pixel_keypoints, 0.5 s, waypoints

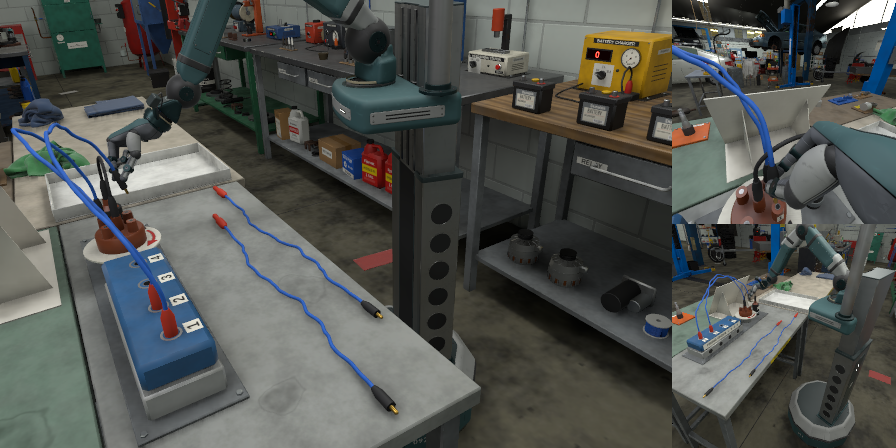R -478 -107 1108, -12 97 -19, -96 -7 26, 3, tips 17 30 124, 17 51 125, 6 45 63. Base. Camera 1414, -5 -89 -45

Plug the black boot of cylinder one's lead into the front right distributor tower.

R294351501286426502279426500t505527489i505476488m500500500 B500500500
